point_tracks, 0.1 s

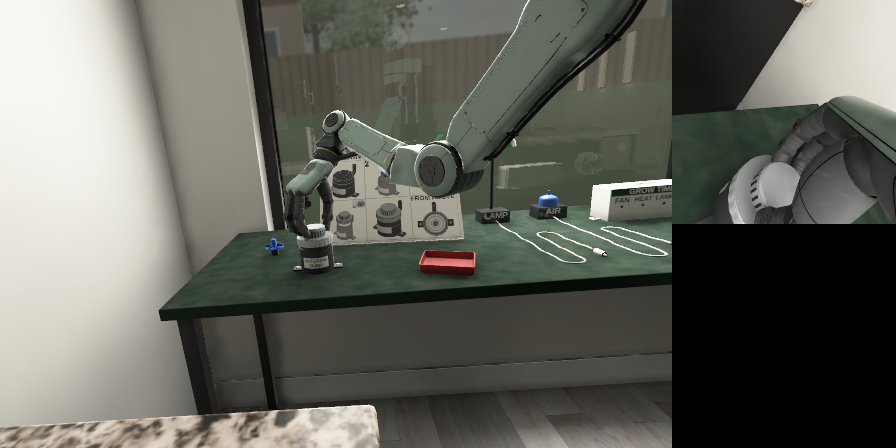R -55 8 860, 9 96 25, -79 22 -57, 46, tips 22 22 149, 32 87 150, 8 88 150, -14 52 67. Base. Camera 1104, -9 -96 -25
0: (307.2, 177.7, 0.830)
1: (323.4, 223.2, 0.879)
2: (301.3, 229.3, 0.841)
3: (0.022, 0.022, 0.149)
4: (0.032, 0.087, 0.150)
5: (0.008, 0.088, 0.150)
6: (-0.014, 0.052, 0.067)
base: (0.000, 0.000, 0.000)

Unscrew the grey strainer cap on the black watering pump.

0: (306.7, 177.3, 0.833)
1: (320.8, 223.2, 0.878)
2: (303.1, 228.1, 0.847)
3: (0.022, 0.021, 0.149)
4: (0.032, 0.088, 0.150)
5: (0.007, 0.088, 0.150)
